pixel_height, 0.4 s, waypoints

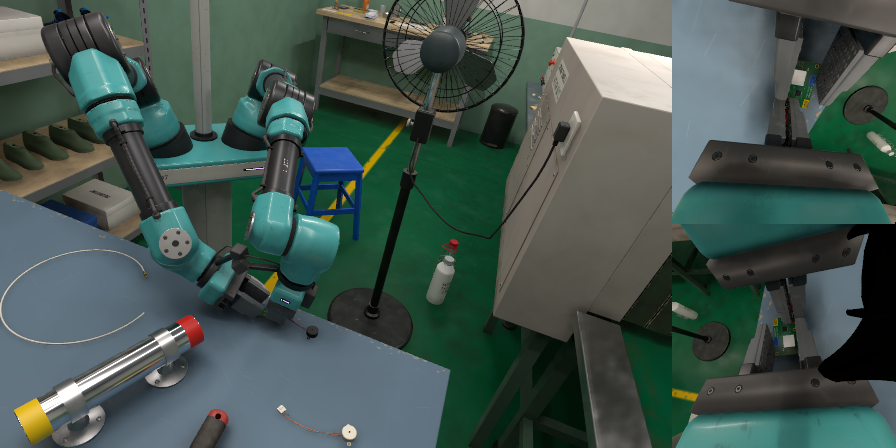R -67 607 598, 85 50 -13, -15 0 -99, 29. L -26 610 579, -25 97 4, 17 1 98, 3. Camera 630, 8 55 83, 99 -14 0

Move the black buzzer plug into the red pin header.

R256302023500500500471 L277312021500500499497
